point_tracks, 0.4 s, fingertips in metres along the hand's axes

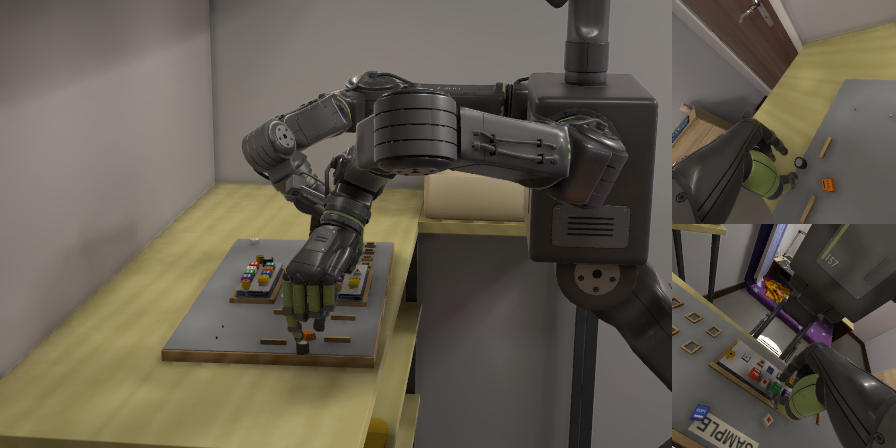R 3 65 1763, 0 95 31, 100 1 -3, 10, tips 15 29 125, 15 64 126, 6 43 72, -10 40 64, -22 40 58. L -37 139 1519, 1 97 25, 58 -21 79, 17, tips 15 -25 125, 15 -69 126, 6 -44 74, -10 -40 66, -21 -39 59. Base. Camera 581, 0 -97 -26
0: (337.3, 190.8, 1.727)
1: (327.5, 263.9, 1.764)
2: (346.4, 264.2, 1.763)
3 thumb: (0.015, 0.029, 0.125)
4 index: (0.015, 0.064, 0.126)
5 middle: (0.006, 0.043, 0.072)
6 ring: (-0.010, 0.040, 0.064)
7 little: (-0.022, 0.040, 0.058)
10: (306.8, 240.3, 1.489)
11: (316.0, 321.8, 1.534)
12: (299.7, 329.4, 1.505)
13 thumb: (0.015, -0.025, 0.125)
14 index: (0.015, -0.069, 0.126)
15 middle: (0.006, -0.044, 0.074)
16 ring: (-0.010, -0.040, 0.066)
17 little: (-0.021, -0.039, 0.059)
base: (0.000, 0.000, 0.000)

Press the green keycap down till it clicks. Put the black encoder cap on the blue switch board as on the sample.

0: (327.4, 195.8, 1.718)
1: (318.5, 266.8, 1.765)
2: (336.8, 267.0, 1.764)
3 thumb: (0.015, 0.030, 0.125)
5 middle: (0.006, 0.043, 0.074)
6 ring: (-0.010, 0.040, 0.066)
7 little: (-0.021, 0.039, 0.059)
10: (301.0, 253.5, 1.499)
11: (308.5, 334.5, 1.542)
12: (295.2, 341.0, 1.518)
13 thumb: (0.015, -0.032, 0.125)
14 index: (0.015, -0.062, 0.126)
15 middle: (0.006, -0.043, 0.074)
17 little: (-0.021, -0.040, 0.059)
